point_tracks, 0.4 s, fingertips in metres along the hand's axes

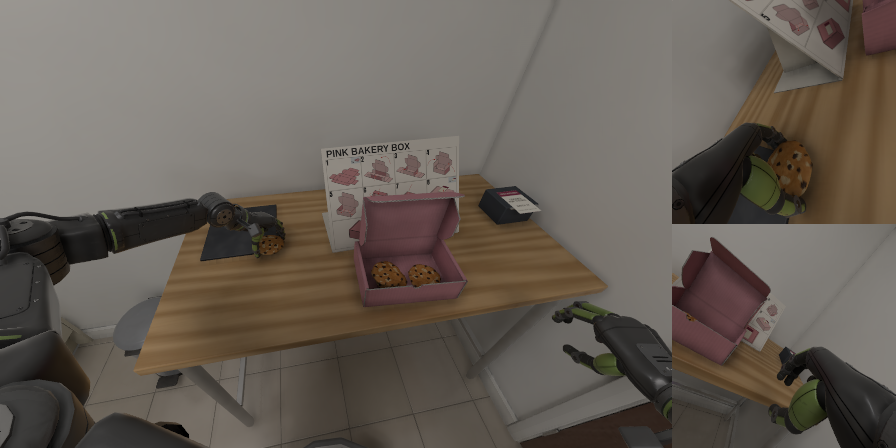R 414 196 445, 2 27 96, 3 -96 27, 35, tips 15 22 124, 24 72 125, 7 71 125, -10 40 67, -21 39 60. L -203 62 757, 0 75 66, -57 55 -62, 79, tips 15 0 125, 24 -95 125, 7 -93 125, -10 -40 60, -21 -40 54. Base. Head 17 42. Camera 1430, 0 -74 -67
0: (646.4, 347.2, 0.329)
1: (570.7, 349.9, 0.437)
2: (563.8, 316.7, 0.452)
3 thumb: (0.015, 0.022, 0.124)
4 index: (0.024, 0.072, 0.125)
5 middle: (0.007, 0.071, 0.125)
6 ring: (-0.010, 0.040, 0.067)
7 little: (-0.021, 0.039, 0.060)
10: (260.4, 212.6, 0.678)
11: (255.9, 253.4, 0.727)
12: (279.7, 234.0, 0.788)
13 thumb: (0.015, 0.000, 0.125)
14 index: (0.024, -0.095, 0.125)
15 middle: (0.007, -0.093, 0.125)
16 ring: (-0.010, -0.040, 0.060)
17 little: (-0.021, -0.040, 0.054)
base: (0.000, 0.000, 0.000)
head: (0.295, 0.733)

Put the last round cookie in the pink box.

0: (646.7, 347.4, 0.329)
1: (570.7, 350.0, 0.437)
2: (563.9, 316.9, 0.452)
6 ring: (-0.010, 0.041, 0.067)
7 little: (-0.021, 0.039, 0.059)
10: (257.5, 201.2, 0.652)
11: (255.0, 242.6, 0.706)
12: (276.1, 226.2, 0.757)
13 thumb: (0.015, -0.008, 0.126)
14 index: (0.024, -0.090, 0.126)
15 middle: (0.006, -0.090, 0.125)
16 ring: (-0.010, -0.042, 0.056)
17 little: (-0.021, -0.041, 0.052)
